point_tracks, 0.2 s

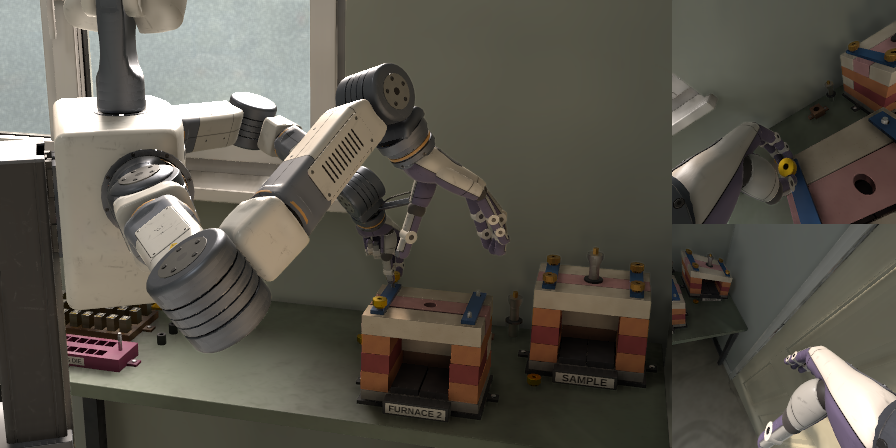R 141 27 1270, -1 95 30, 96 -7 26, 96, tips 15 -12 123, 21 106 124, 4 106 125, -13 107 122, -28 104 102. L 111 96 1968, 14 96 26, -25 29 -92, 20, tips 15 -29 124, 24 -63 125, 6 -64 125, -10 -43 56, -22 -42 51. Base. Camera 896, 0 -95 -30
0: (450.4, 151.7, 1.234)
1: (403.1, 248.1, 1.255)
2: (489.0, 240.7, 1.285)
3: (0.015, -0.012, 0.123)
4: (0.021, 0.106, 0.124)
5: (0.004, 0.106, 0.125)
6: (-0.013, 0.107, 0.122)
7: (-0.028, 0.104, 0.102)
10: (384.2, 213.5, 1.937)
11: (389.8, 275.6, 1.950)
12: (393.8, 268.9, 1.987)
13: (0.015, -0.029, 0.124)
14: (0.024, -0.063, 0.125)
15: (0.006, -0.064, 0.125)
16: (-0.010, -0.043, 0.056)
17: (-0.022, -0.042, 0.051)
base: (0.000, 0.000, 0.000)

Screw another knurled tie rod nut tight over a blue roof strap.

0: (450.4, 151.9, 1.234)
1: (403.1, 248.3, 1.255)
2: (489.0, 240.9, 1.285)
10: (384.1, 214.0, 1.937)
11: (390.4, 274.8, 1.957)
12: (393.0, 270.5, 1.980)
13: (0.017, -0.048, 0.118)
14: (0.022, -0.053, 0.122)
15: (0.005, -0.055, 0.121)
16: (-0.010, -0.044, 0.056)
17: (-0.021, -0.041, 0.051)
